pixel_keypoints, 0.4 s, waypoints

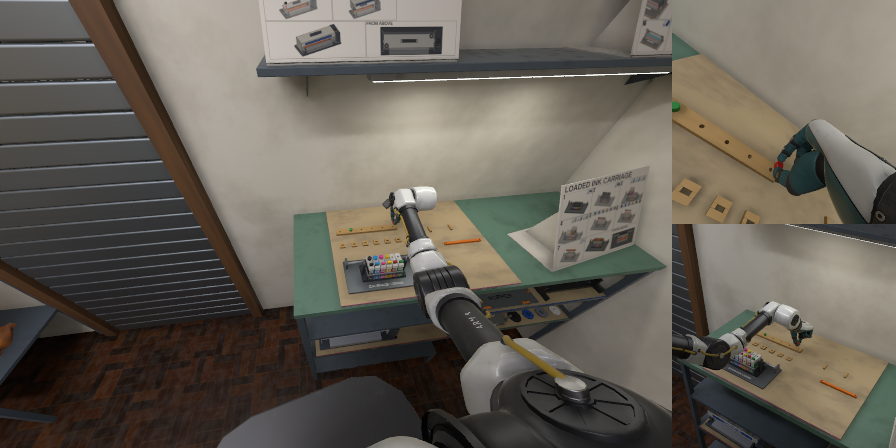R 234 -16 899, -1 69 72, -14 -72 68, 1, tips 15 35 124, 17 58 125, 6 44 67, -10 40 60, -21 40 53. Base. Camera 665, 0 -72 -69

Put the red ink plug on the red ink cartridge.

R567448386561488401559486393t501504499i500495498m500501496r500501498l500502499 B500500500
